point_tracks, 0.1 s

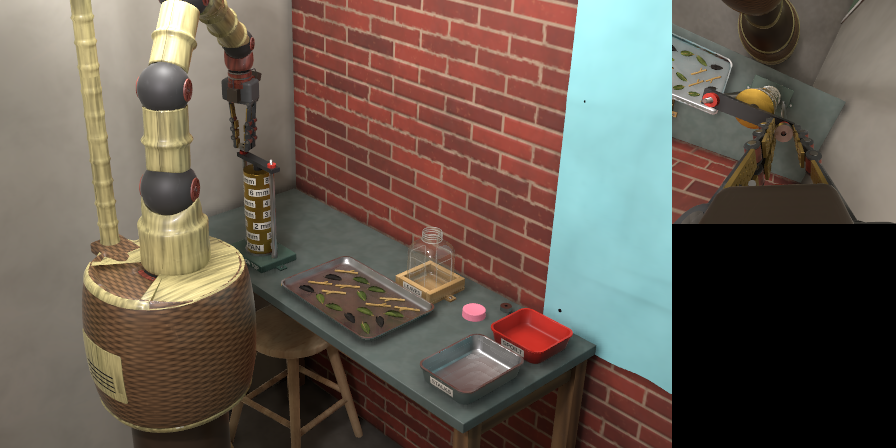R -256 -228 2586, 0 89 45, -91 -18 37, 28. Base. Camera 2046, 0 -89 -45
0: (240.0, 98.9, 2.532)
1: (249.6, 141.7, 2.577)
2: (234.6, 139.1, 2.595)
base: (0.000, 0.000, 0.000)

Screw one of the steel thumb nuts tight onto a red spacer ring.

0: (240.0, 98.9, 2.532)
1: (248.7, 141.6, 2.577)
2: (235.5, 139.1, 2.594)
